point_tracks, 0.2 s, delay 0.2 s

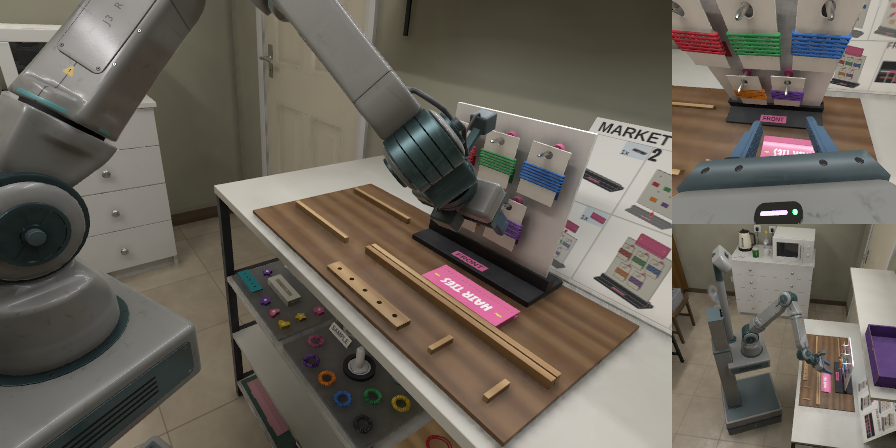R 216 -8 599, 55 32 78, 70 33 -63, 63. Base. Camera 409, 5 -88 -47
0: (451.8, 187.1, 0.506)
1: (452.4, 209.2, 0.625)
2: (502.7, 226.9, 0.573)
base: (0.000, 0.000, 0.000)

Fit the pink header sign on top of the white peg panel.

0: (460.1, 187.3, 0.477)
1: (438.7, 220.7, 0.597)
2: (493.7, 232.7, 0.561)
